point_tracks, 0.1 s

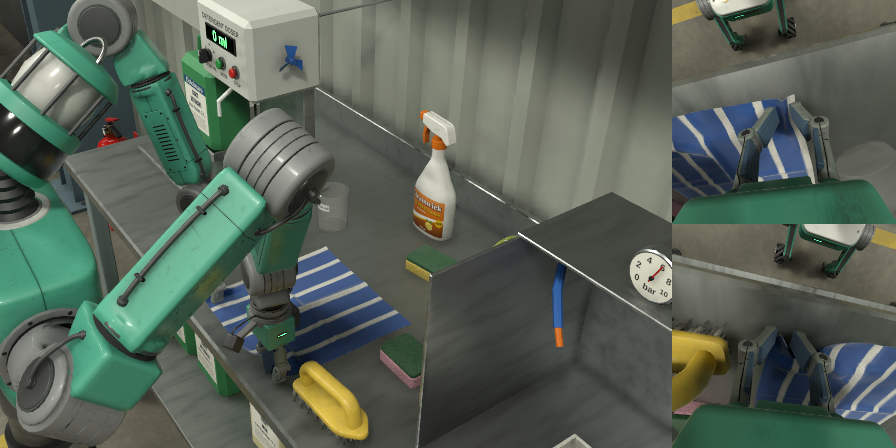R -106 252 1326, 0 84 55, -56 -46 69, 20. L -237 134 1504, 0 84 55, -55 -46 70, 17. Base. Camera 950, 0 -84 -55
0: (269.6, 316.2, 1.260)
1: (278.6, 377.2, 1.312)
2: (267.0, 363.6, 1.340)
10: (206.8, 241.0, 1.438)
11: (208.4, 287.0, 1.517)
12: (216.8, 296.9, 1.491)
base: (0.000, 0.000, 0.000)

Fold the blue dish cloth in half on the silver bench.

0: (266.8, 317.0, 1.258)
1: (276.0, 378.1, 1.310)
2: (264.4, 364.4, 1.337)
10: (204.7, 239.2, 1.444)
11: (205.4, 284.0, 1.526)
12: (215.9, 296.3, 1.493)
